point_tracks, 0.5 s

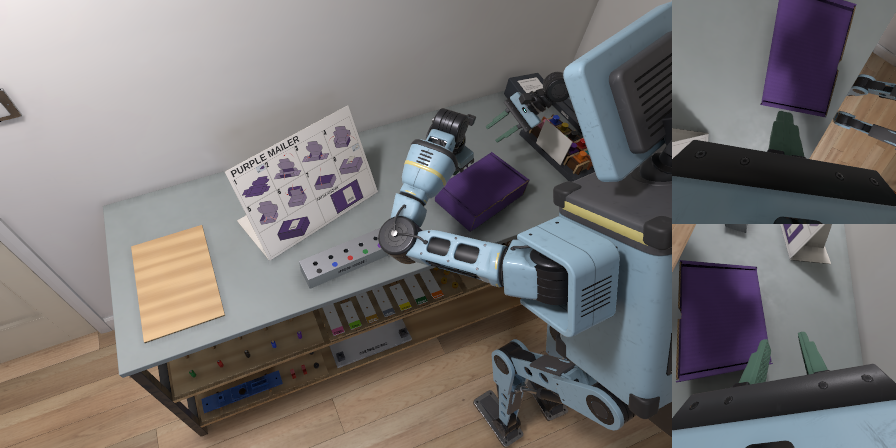R 489 -282 1447, -67 52 53, -55 -83 11, 40. L 336 -153 1335, 27 43 86, 58 65 -50, 0. Base. Camera 1184, -4 -59 -81
0: (528.7, 106.0, 1.384)
1: (499.6, 139.1, 1.444)
2: (488.3, 123.4, 1.451)
10: (451.2, 144.7, 1.231)
11: (455.9, 171.0, 1.330)
12: (450.9, 166.8, 1.340)
base: (0.000, 0.000, 0.000)

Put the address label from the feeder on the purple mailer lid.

0: (552.1, 93.6, 1.453)
1: (516.5, 115.8, 1.530)
2: (511.1, 102.5, 1.522)
10: (453.4, 148.8, 1.231)
11: (456.5, 175.6, 1.330)
12: (451.4, 171.5, 1.340)
